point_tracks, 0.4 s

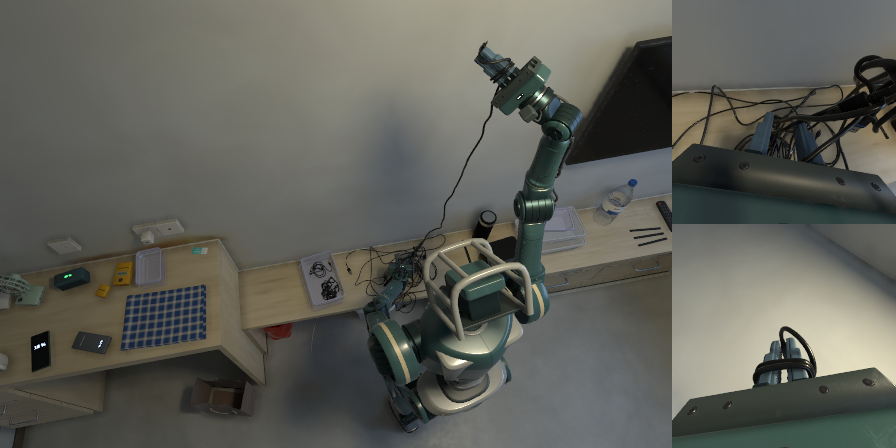R 301 -340 909, -77 -64 -2, 35 -40 -85, 9. L 302 166 2036, 19 -36 91, 98 11 -16, 30. Base. Camera 1998, -7 -50 -86
0: (528.0, 93.9, 0.911)
1: (478.7, 60.9, 0.921)
2: (487.6, 50.8, 0.897)
10: (399.7, 271.7, 1.927)
11: (406.7, 260.2, 2.032)
12: (395.7, 258.8, 2.040)
base: (0.000, 0.000, 0.000)

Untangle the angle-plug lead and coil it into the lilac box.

0: (528.1, 94.0, 0.911)
1: (480.1, 59.6, 0.917)
2: (486.3, 52.5, 0.900)
10: (399.5, 273.9, 1.917)
11: (406.5, 261.8, 2.022)
12: (395.5, 260.4, 2.029)
